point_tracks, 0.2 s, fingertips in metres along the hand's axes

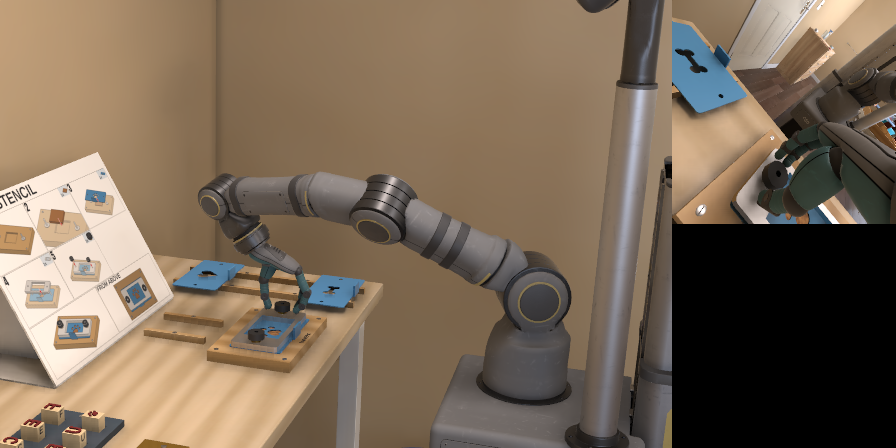R -92 139 1849, -4 96 29, 99 8 -15, 37, tips 13 14 104, 20 64 106, 5 65 106. Base. Camera 1549, 4 -96 -28
0: (283.2, 237.1, 1.814)
1: (265.5, 301.7, 1.853)
2: (298.0, 304.8, 1.845)
3 thumb: (0.013, 0.014, 0.104)
4 index: (0.020, 0.064, 0.106)
5 middle: (0.005, 0.065, 0.106)
base: (0.000, 0.000, 0.000)

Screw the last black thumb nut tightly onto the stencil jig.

0: (283.8, 231.7, 1.812)
1: (265.5, 297.8, 1.844)
2: (298.7, 298.1, 1.849)
5 middle: (0.006, 0.065, 0.106)
